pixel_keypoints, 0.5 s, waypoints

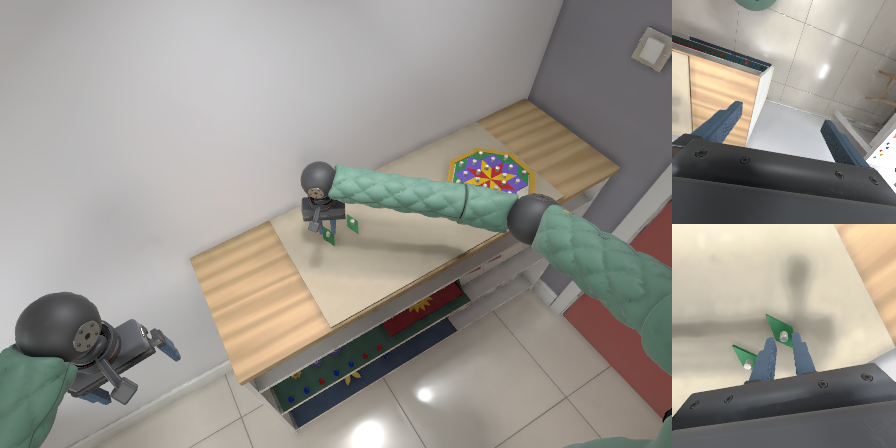R -24 14 1148, 8 57 82, -100 6 5, 23. L -323 248 675, 8 57 81, -83 49 -26, 110. Base. Camera 990, -8 -57 -82

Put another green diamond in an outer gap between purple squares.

R486473515498510513484512513 L264688500
